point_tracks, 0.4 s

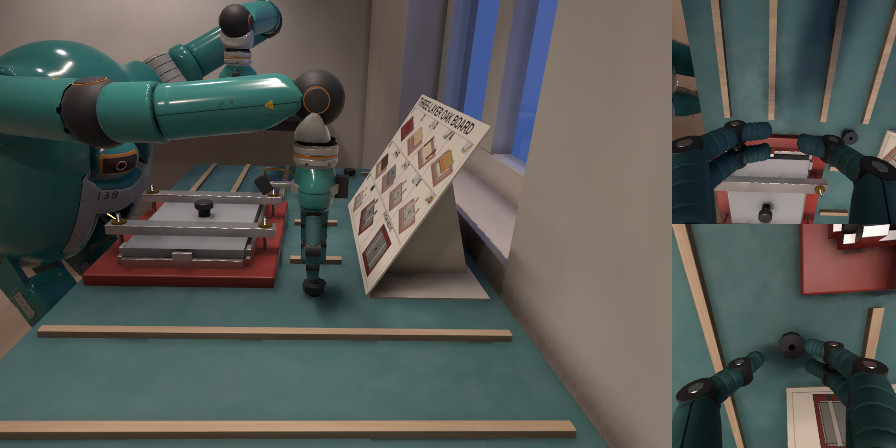R -34 56 674, -4 94 34, -3 -35 94, 42, tips 0 -30 145, 12 29 147, -12 29 147. L -223 -218 1074, -3 93 36, 100 2 5, 23, tips 0 21 130, 12 -19 130, -12 -19 131. Base. Camera 1178, 4 -93 -36
0: (314.2, 182.3, 0.633)
1: (311.8, 270.6, 0.645)
2: (312.4, 252.8, 0.703)
3: (0.000, -0.030, 0.145)
4: (0.012, 0.029, 0.147)
5: (-0.012, 0.029, 0.147)
10: (237.8, 76.6, 1.030)
11: (249.3, 130.4, 1.075)
12: (230.8, 129.9, 1.072)
13: (0.000, 0.021, 0.130)
14: (0.012, -0.019, 0.130)
15: (-0.012, -0.019, 0.131)
base: (0.000, 0.000, 0.000)

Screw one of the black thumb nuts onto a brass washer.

0: (313.8, 183.5, 0.632)
1: (311.7, 271.8, 0.645)
2: (312.3, 254.0, 0.702)
10: (237.9, 76.7, 1.030)
11: (249.4, 130.5, 1.074)
12: (230.7, 130.0, 1.072)
13: (0.000, 0.021, 0.129)
15: (-0.012, -0.020, 0.131)
